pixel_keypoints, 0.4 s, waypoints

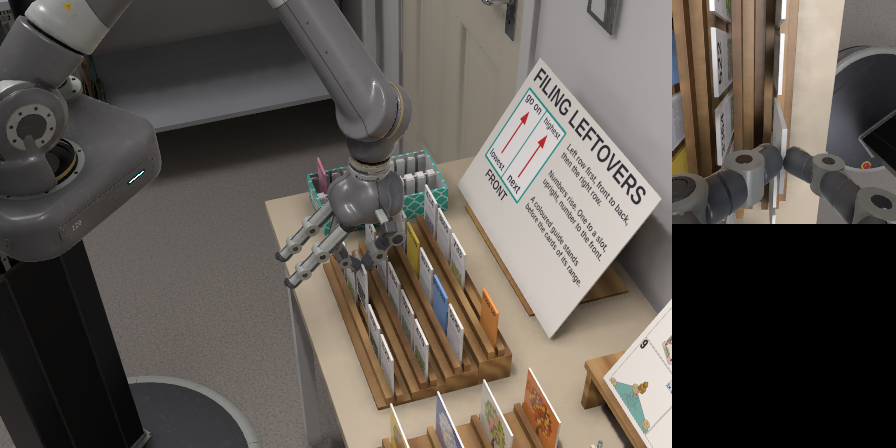R 39 55 1438, -5 76 65, -96 14 -23, 0, tips 0 -13 175, 30 118 163, 0 9 177, -30 118 163. Base. Camera 1946, -5 -74 -67

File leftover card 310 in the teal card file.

R524390486525483487513485487t500509496i500488508m500486494r500488508 B500500500
